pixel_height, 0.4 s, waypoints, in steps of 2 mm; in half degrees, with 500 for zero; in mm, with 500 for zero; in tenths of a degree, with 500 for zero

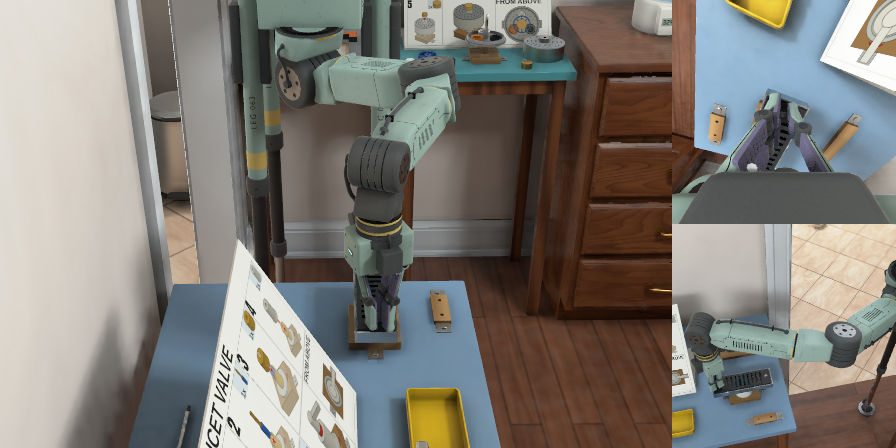R 50 764 1040, 0 100 0, -93 0 -37, 8. Base. Camera 1674, -1 51 86, 100 1 0

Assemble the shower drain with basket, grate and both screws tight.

R373315455500611500492 B500500500
